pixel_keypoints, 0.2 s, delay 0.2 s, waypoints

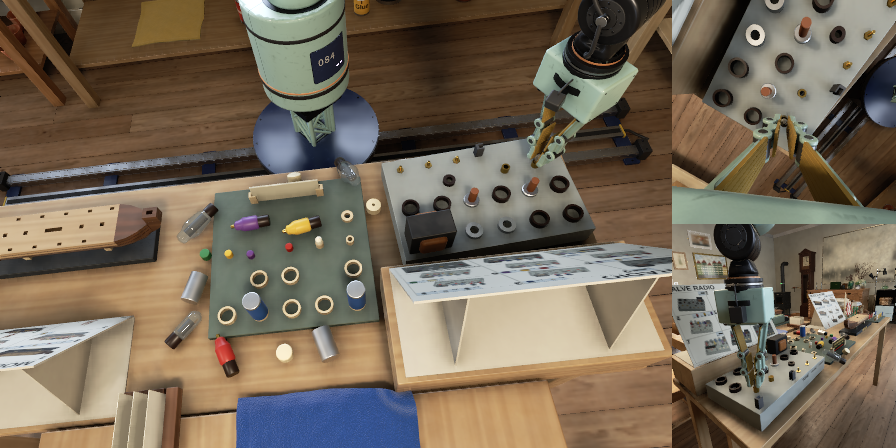R 422 -148 923, 7 47 88, -55 -72 43, 12. Base. Camera 880, -8 -47 -88

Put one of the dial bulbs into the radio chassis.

R725332499704398502703387497 B500500500
